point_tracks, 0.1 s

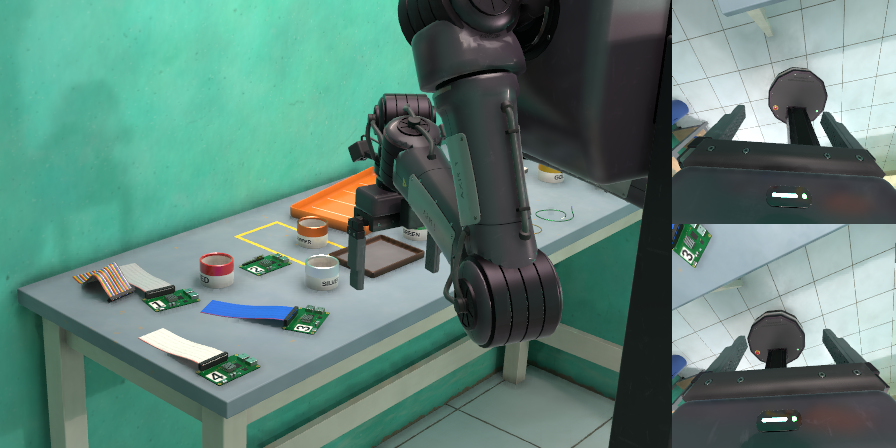R 207 17 1757, -3 93 37, 86 -16 49, 110. L 79 62 1492, -3 93 37, 86 -16 49, 110. Base. Camera 843, 4 -93 -37
0: (472.7, 161.0, 1.713)
1: (433.0, 240.7, 1.726)
2: (499.1, 226.7, 1.789)
10: (399.4, 185.0, 1.447)
11: (434.1, 260.8, 1.524)
12: (353.0, 278.9, 1.460)
base: (0.000, 0.000, 0.000)

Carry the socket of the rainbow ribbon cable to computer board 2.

0: (472.7, 161.0, 1.714)
1: (432.9, 240.7, 1.726)
2: (499.0, 226.8, 1.790)
10: (399.9, 184.5, 1.447)
11: (434.4, 260.5, 1.523)
12: (353.4, 278.4, 1.459)
base: (0.016, -0.011, 0.016)
